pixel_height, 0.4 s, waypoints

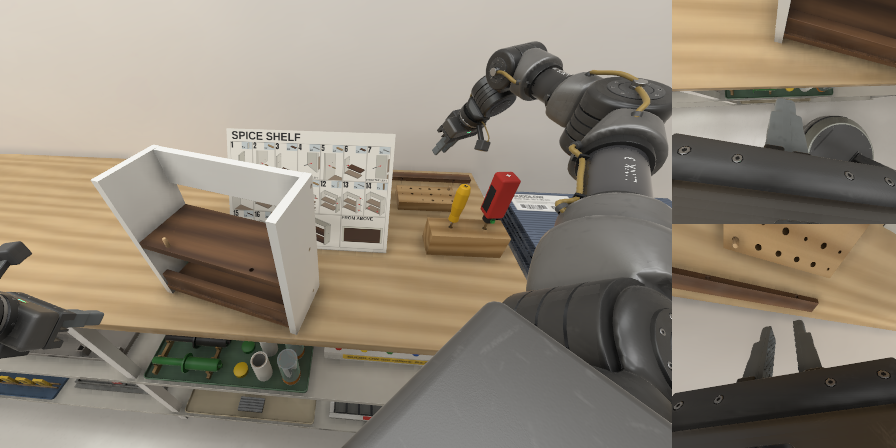R 309 392 764, -23 87 44, -88 0 -47, 22. L -408 431 244, 17 85 50, 95 0 -32, 0. Base. Head -38 42. Camera 560, 0 67 74, 100 0 0

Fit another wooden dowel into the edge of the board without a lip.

R450179068482522492500 L091317129500500500501 B500500500 E500500
